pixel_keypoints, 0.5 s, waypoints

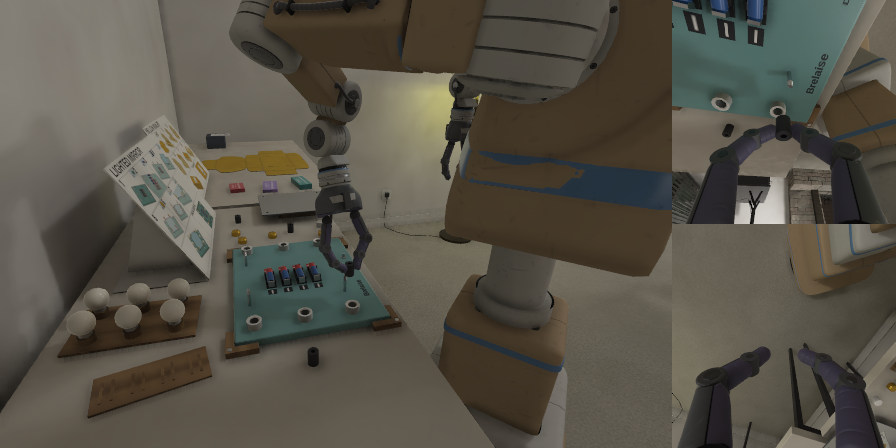R 335 -144 997, -1 92 39, -78 23 -58, 29, tips 0 -23 146, 0 23 147. L 25 75 655, 18 98 6, 87 -18 45, 12, tips 0 14 146, 0 -14 145. Base. Camera 425, 1 -92 -39

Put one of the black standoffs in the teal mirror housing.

R622359500619421498611425502t500500500i500500500 L496457542513544544504548550t500488495i500517493 B500500499
